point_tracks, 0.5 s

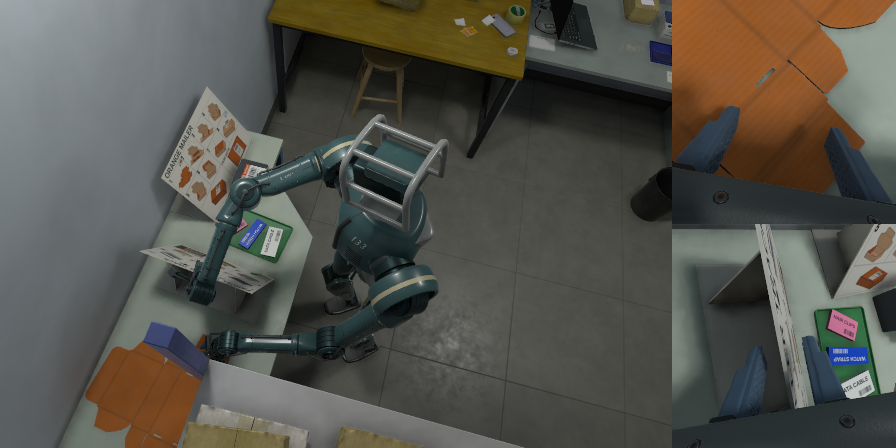R -439 153 1503, -32 -18 93, 31 -95 -8, 33. L -431 445 1548, -55 45 71, -17 -89 43, 76. Base. Camera 1671, 5 -43 -90
0: (199.0, 282.4, 1.392)
1: (194.5, 278.8, 1.505)
2: (199.3, 263.2, 1.501)
10: (216.9, 349.5, 1.463)
11: (202.6, 344.4, 1.569)
12: (204.0, 374.1, 1.527)
base: (0.000, 0.000, 0.000)

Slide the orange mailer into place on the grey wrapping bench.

0: (201.0, 281.7, 1.404)
1: (197.9, 273.5, 1.516)
2: (199.7, 267.6, 1.515)
10: (217.8, 350.7, 1.474)
11: (203.5, 345.6, 1.580)
12: (204.9, 375.1, 1.538)
